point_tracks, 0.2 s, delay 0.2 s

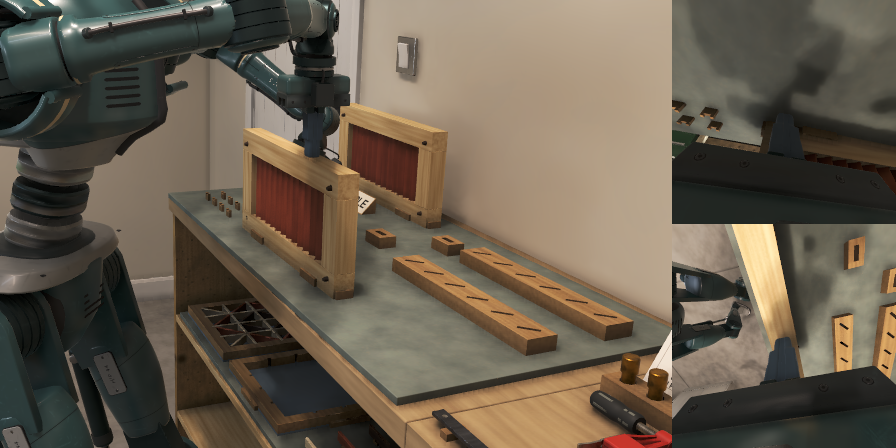R -39 -123 1373, -4 96 28, 90 -9 43, 0. L -111 -18 1670, -40 91 8, 44 26 -86, 0. Base. Camera 484, 4 -96 -27
0: (313.1, 75.0, 1.339)
1: (305.6, 148.8, 1.369)
2: (316.6, 148.1, 1.377)
10: (303.1, 158.8, 1.661)
11: (281.3, 215.1, 1.662)
12: (277.5, 212.6, 1.679)
base: (0.000, 0.000, 0.000)

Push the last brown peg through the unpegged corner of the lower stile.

0: (312.8, 83.8, 1.343)
1: (304.8, 157.0, 1.373)
2: (316.0, 156.3, 1.381)
10: (312.7, 156.3, 1.672)
11: (291.4, 212.3, 1.669)
12: (287.5, 210.1, 1.687)
